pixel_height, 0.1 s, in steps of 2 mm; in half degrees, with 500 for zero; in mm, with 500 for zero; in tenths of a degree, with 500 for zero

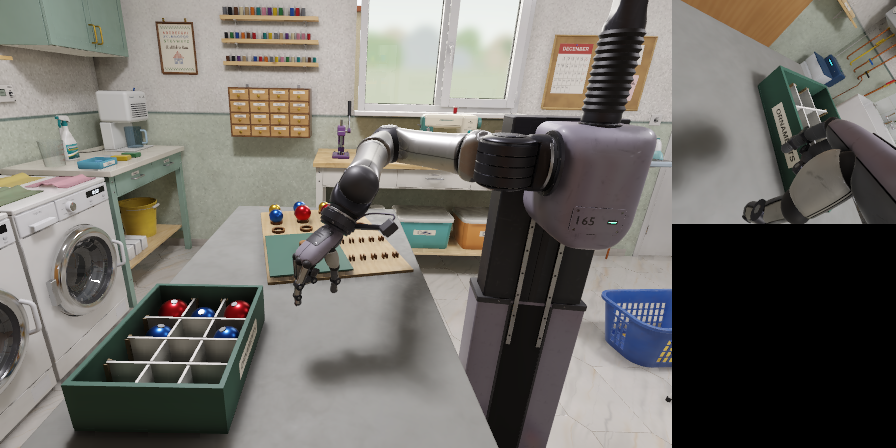R -28 329 560, 0 100 0, -81 0 -59, 41, tips 13 3 105, 12 76 106, 5 36 62, -8 34 55. Base. Camera 1315, 1 34 94, 100 -2 0

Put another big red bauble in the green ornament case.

R315292493500500500500t500500500i500500500m500500500r500500500 B472496500
